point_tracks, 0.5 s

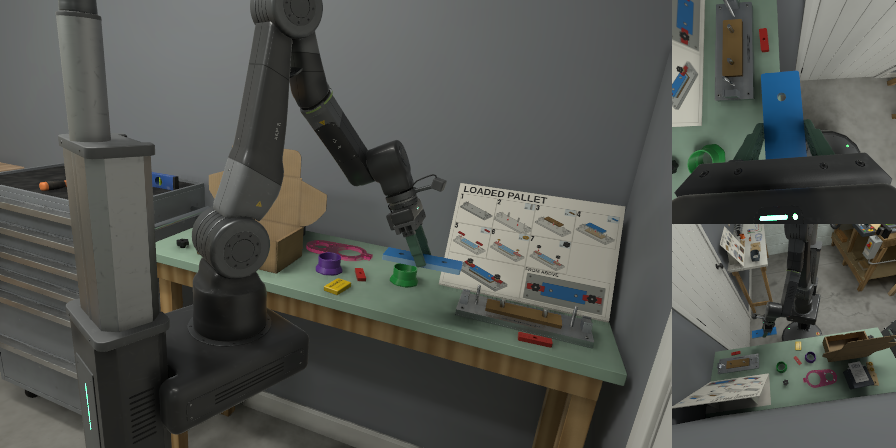R 192 72 993, 34 93 13, -35 26 -90, 56. Base. Camera 1382, 7 -95 -30
0: (404.1, 204.7, 0.978)
1: (424.6, 249.9, 1.027)
2: (418.4, 260.9, 0.959)
base: (0.000, 0.000, 0.000)

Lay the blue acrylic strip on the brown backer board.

0: (403.1, 204.1, 0.978)
1: (423.4, 249.9, 1.023)
2: (418.1, 259.4, 0.964)
base: (0.007, -0.035, -0.043)
